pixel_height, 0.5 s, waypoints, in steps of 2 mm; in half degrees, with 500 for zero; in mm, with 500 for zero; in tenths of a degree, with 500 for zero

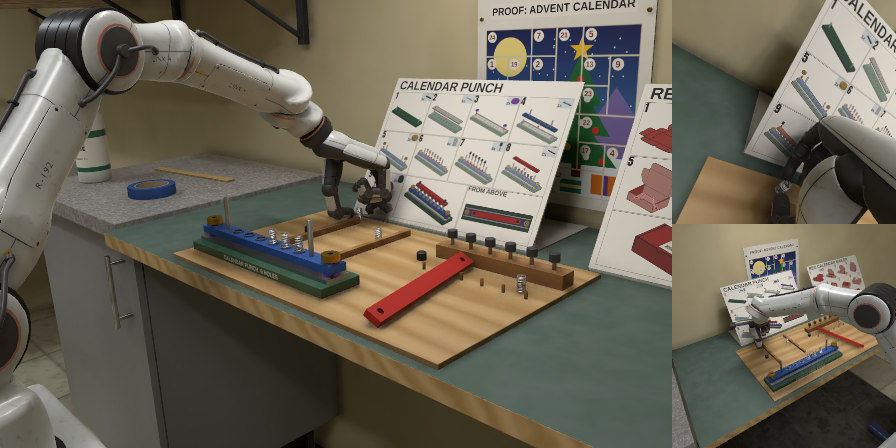R 31 356 1262, 6 100 3, 91 -7 42, 12, tips 24 43 154, 25 91 157, 9 62 105, -14 57 94, -30 55 84. Base. Camera 1229, -1 28 96, 100 5 0

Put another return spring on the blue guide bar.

R360216437500500500492t500506501i500495500m500500500r500500500l501500499 B500500500
